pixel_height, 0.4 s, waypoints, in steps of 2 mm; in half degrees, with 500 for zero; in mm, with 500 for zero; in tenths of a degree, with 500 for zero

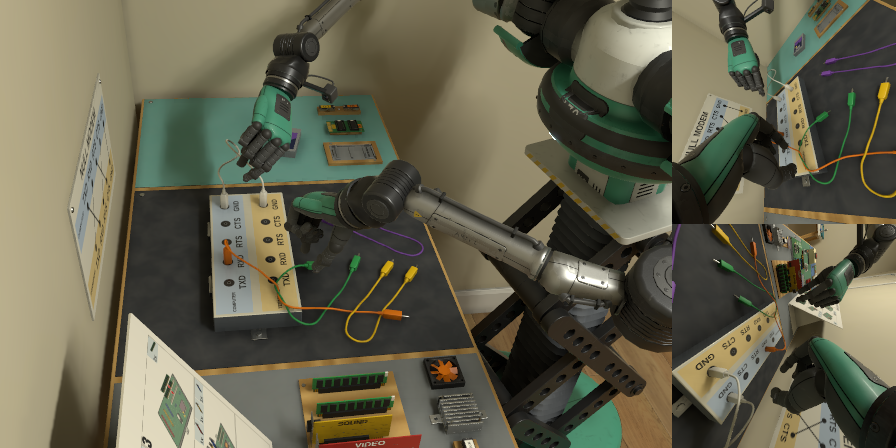R -107 668 973, -61 77 -21, 33 1 -94, 15, tips 16 26 124, 15 68 126, 7 43 74, -10 40 66, -21 39 59. L 10 676 769, -30 95 -8, 44 6 -90, 14, tips 15 -26 125, 15 -67 126, 6 -44 75, -10 -40 66, -21 -39 59. Base. Camera 1629, 4 63 78, 100 -7 0

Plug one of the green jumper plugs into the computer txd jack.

R246166481t500500500i500500500m500500500r500500500l501500500 L307240461523476457501t500500500i500499500m500500500r500500500l500500500 B500500500
